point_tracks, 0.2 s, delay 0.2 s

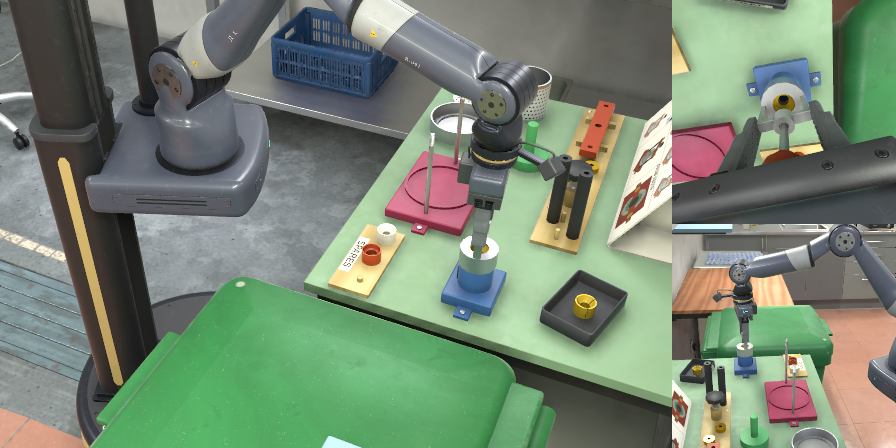R 217 1 1241, -1 77 63, -29 60 -74, 56. Base. Camera 1768, 0 -78 -63
0: (492.8, 156.8, 1.165)
1: (486.1, 208.6, 1.269)
2: (477.7, 239.5, 1.213)
base: (0.000, 0.000, 0.000)

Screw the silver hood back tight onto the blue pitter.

0: (493.1, 156.8, 1.165)
1: (486.5, 206.6, 1.273)
2: (477.5, 241.6, 1.209)
